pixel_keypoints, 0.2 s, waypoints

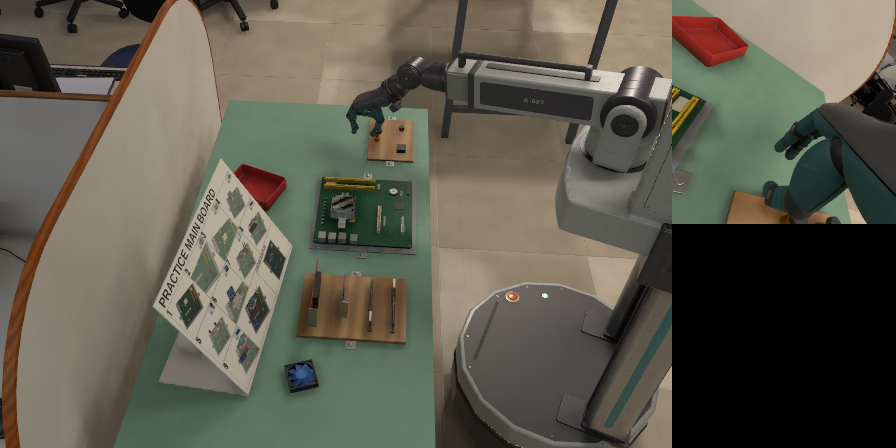R 77 -258 1856, -4 71 71, -94 -27 22, 36, tips 15 22 122, 23 73 124, 6 73 123, -9 31 79, -18 32 71. Base. Camera 1228, 0 -71 -71

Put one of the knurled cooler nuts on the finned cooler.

R538295533551347533528349530t500500500i500500500m500500500r500500499l501500500 B500499500
